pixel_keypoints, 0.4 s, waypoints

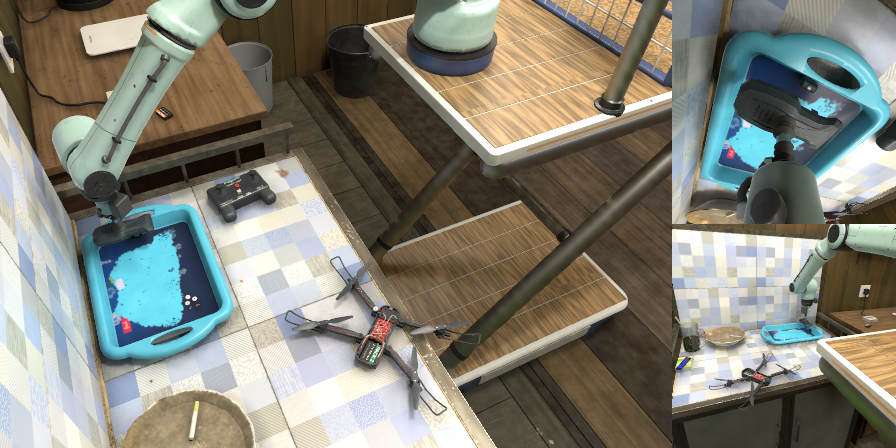R -412 7 1026, 1 68 74, 43 -67 61, 0. Camera 1533, 0 -67 -74

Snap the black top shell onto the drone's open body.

R264428489281503490288493490
